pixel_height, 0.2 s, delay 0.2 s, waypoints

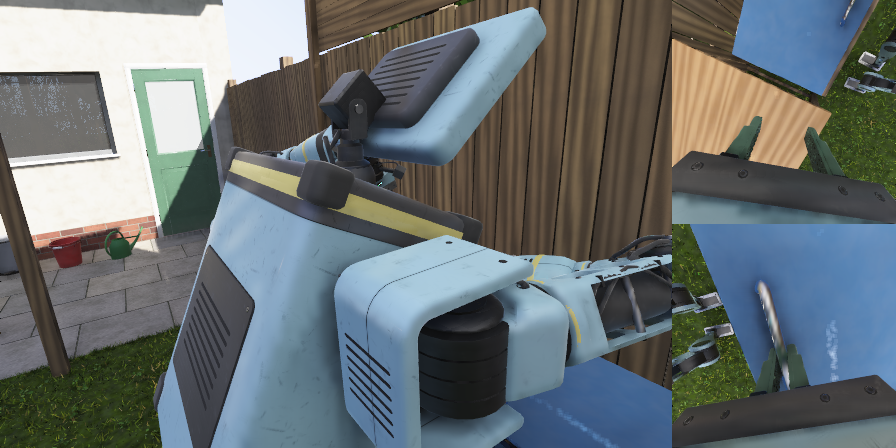R 268 552 669, 18 98 10, 86 -21 47, 12. L 106 279 964, 23 96 13, -75 26 -61, 60. Base. Camera 776, -2 28 96, 100 6 0

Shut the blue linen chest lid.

R483387207502500497494 L383220496501500500500 B500500500
